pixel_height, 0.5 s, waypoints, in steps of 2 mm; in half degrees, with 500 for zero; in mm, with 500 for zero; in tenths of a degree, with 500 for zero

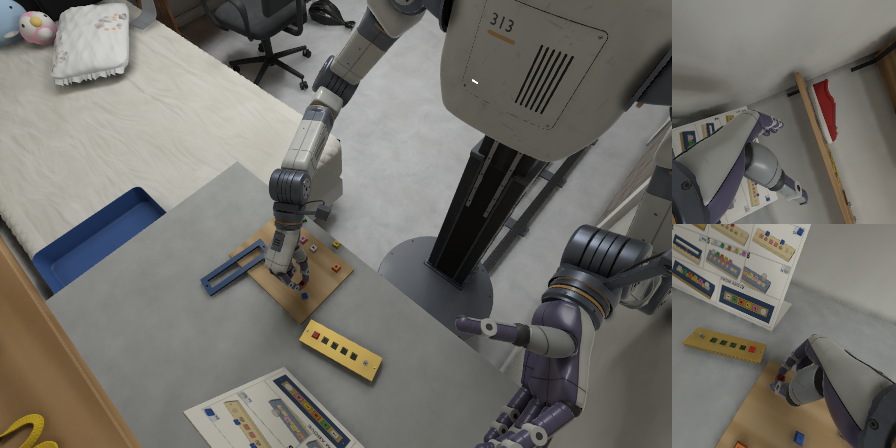R -103 781 335, 32 92 -24, -60 0 -80, 2, tips 15 35 124, 16 58 126, 7 45 63, -10 42 56, -22 42 51. L 127 385 55, -97 -14 -18, -14 -26 95, 96, tips 15 12 123, 21 -106 124, 4 -106 125, -13 -107 122, -28 -104 102. Base. Camera 1642, -3 85 53, 100 3 0

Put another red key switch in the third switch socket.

R322329424499485500498t501507498i501493498m500500500r500499501l500500500 L482387628500500500500 B500500500
